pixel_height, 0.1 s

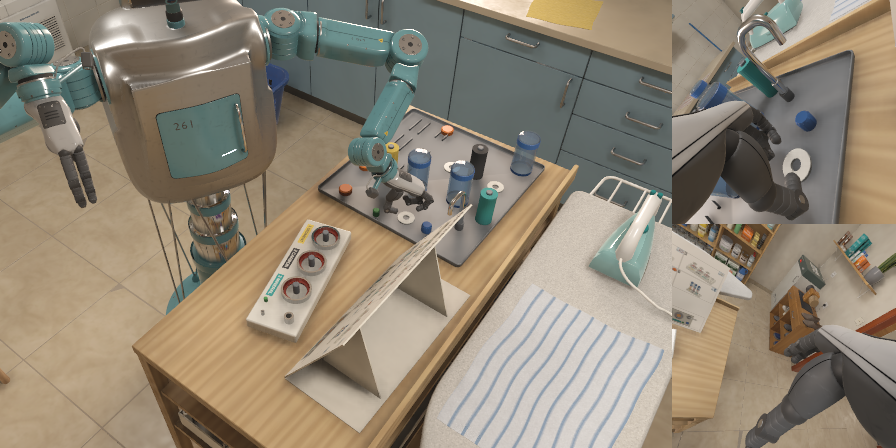R -430 699 792, 0 100 0, 43 0 -90, 96, tips 15 -12 123, 21 106 124, 4 106 125. L 173 1114 1120, 0 100 0, -99 0 -12, 28, tips 16 -17 107, 16 -77 108, 6 -43 75. Base. Camera 1142, 0 72 70, 100 0 0

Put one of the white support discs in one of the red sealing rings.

R081175443 L406212026500499500501t500500501i500501500m500500500 B500500500
